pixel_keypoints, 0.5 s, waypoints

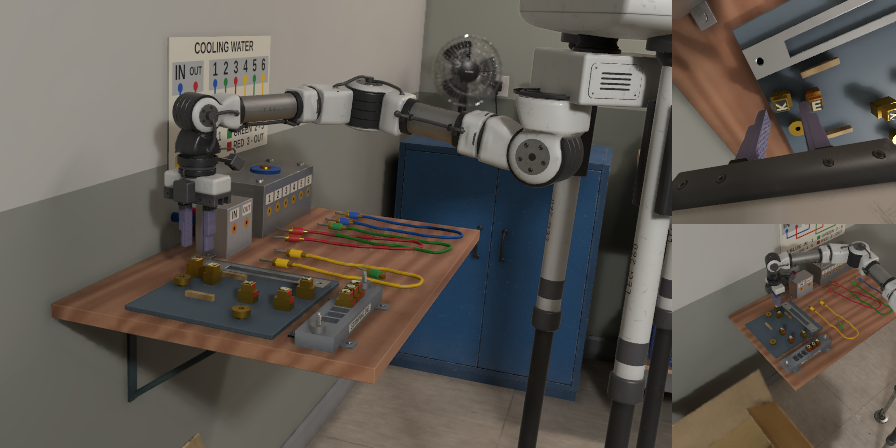R -242 30 1400, -5 97 25, 87 16 -47, 36. Base. Camera 470, 6 -97 -25

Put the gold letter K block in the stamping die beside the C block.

R360427501348523501373532501 B500500500
